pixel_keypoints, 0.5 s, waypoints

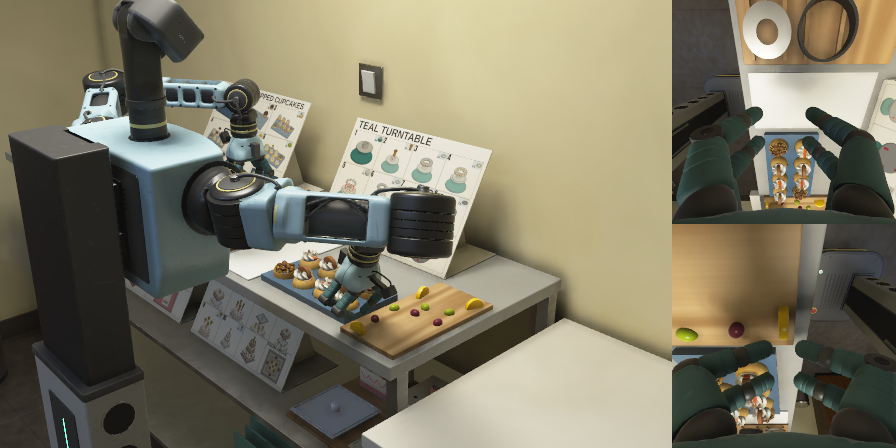R 26 172 1534, -17 81 55, -75 26 -61, 19, tips 19 -17 109, 19 17 109, -19 17 109, -19 -17 109. L -201 -74 1819, 1 93 37, 76 -25 60, 43, tips 19 30 131, 19 -30 131, -19 -30 131, -19 29 131. Base. Camera 774, -1 -93 -37

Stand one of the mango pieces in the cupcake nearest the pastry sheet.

R525576505520642505506652505t500500500i500500500m500500500r500500500 L408375500422447499401455501t500500500m500500500r500500500 B500500500
